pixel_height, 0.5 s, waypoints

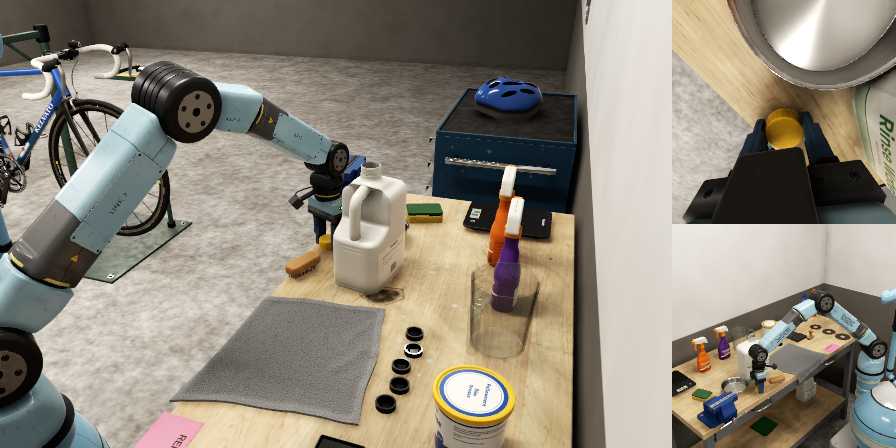R -28 675 1265, 0 100 0, 70 0 -72, 46. Camera 695, -1 44 90, 100 2 0

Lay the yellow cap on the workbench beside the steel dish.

R328243012500500500517
